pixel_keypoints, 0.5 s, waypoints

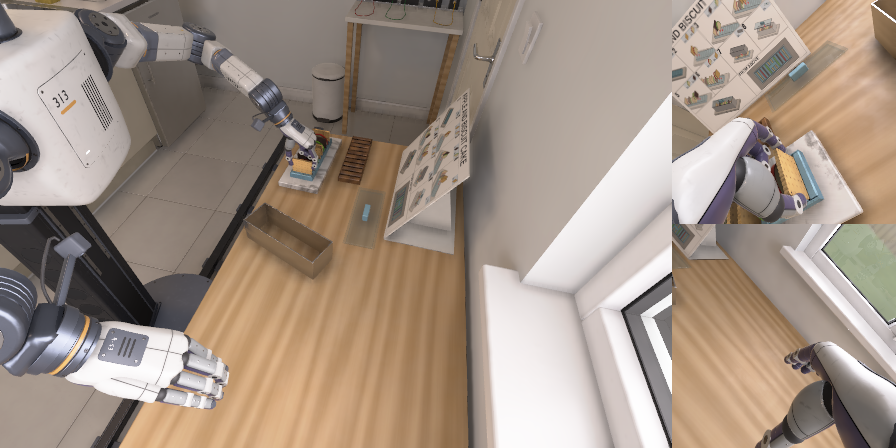R -214 201 461, -3 67 74, 100 -1 5, 96, tips 15 -12 123, 21 106 124, 4 106 125, -13 107 122, -28 104 102. L -103 -186 1058, -3 67 74, -96 -23 16, 38, tips 16 -11 125, 15 -82 125, 6 -45 62, -10 -43 56, -22 -42 51. Base. Camera 732, 3 -67 -74

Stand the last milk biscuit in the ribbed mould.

R306664500 L464363508456410508477416507t500503500i500496500m500500500r500500500l500500500
